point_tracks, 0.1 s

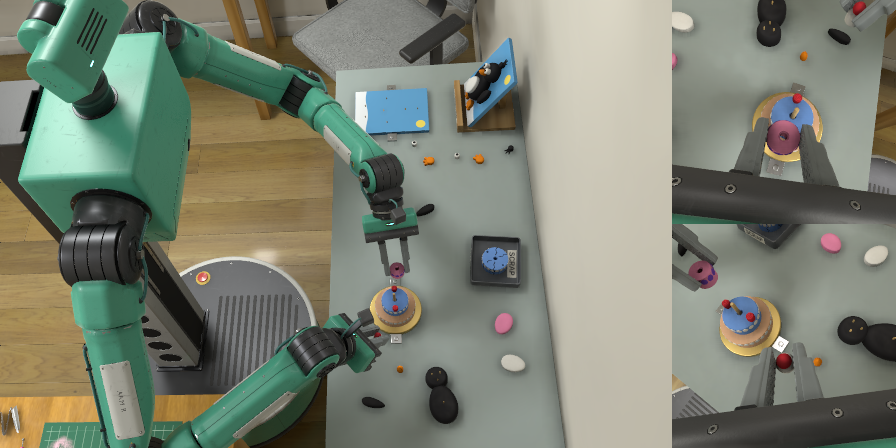R 84 223 1468, 59 -2 81, 63 63 -45, 17. L 129 93 1555, 17 94 30, -99 17 4, 30. Base. Camera 1521, -11 -50 -86
0: (341.8, 343.8, 1.371)
1: (370.8, 328.3, 1.476)
2: (383.2, 341.4, 1.459)
10: (387.3, 213.4, 1.519)
11: (384.1, 268.7, 1.556)
12: (407.5, 264.9, 1.554)
base: (0.000, 0.000, 0.000)

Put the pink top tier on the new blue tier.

0: (342.0, 343.8, 1.371)
1: (373.8, 331.5, 1.472)
2: (380.4, 338.4, 1.463)
10: (381.5, 213.7, 1.521)
11: (378.5, 268.8, 1.559)
12: (401.1, 265.2, 1.557)
